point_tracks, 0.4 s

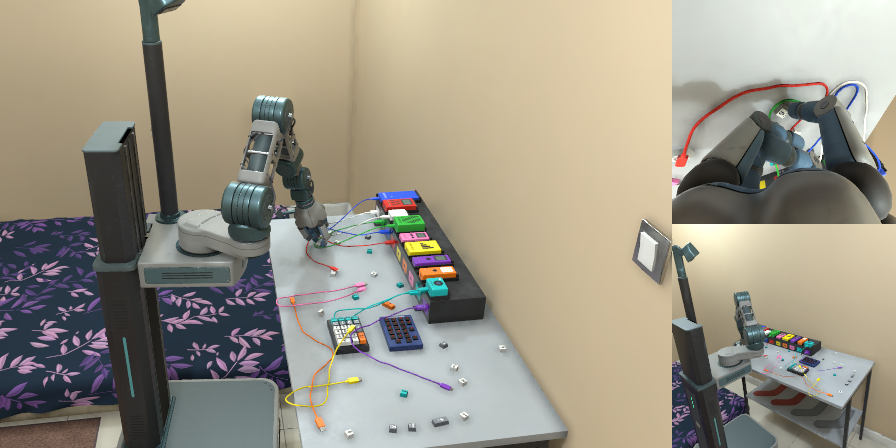R -56 52 2254, 24 74 63, 72 -57 39, 0, tips 0 21 128, 20 0 157, 0 -19 95, -20 0 158. Base. Camera 1115, 2 -89 -46
0: (308.2, 211.7, 2.179)
1: (315.7, 240.7, 2.250)
2: (320.2, 237.2, 2.258)
3: (0.000, 0.021, 0.128)
4: (0.020, 0.000, 0.157)
5: (0.000, -0.019, 0.095)
6: (-0.020, 0.000, 0.158)
base: (0.000, 0.000, 0.000)

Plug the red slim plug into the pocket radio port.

0: (308.1, 213.7, 2.182)
1: (315.6, 242.6, 2.254)
2: (320.0, 239.0, 2.262)
3: (0.000, 0.027, 0.122)
5: (0.000, -0.023, 0.098)
6: (-0.021, 0.000, 0.157)
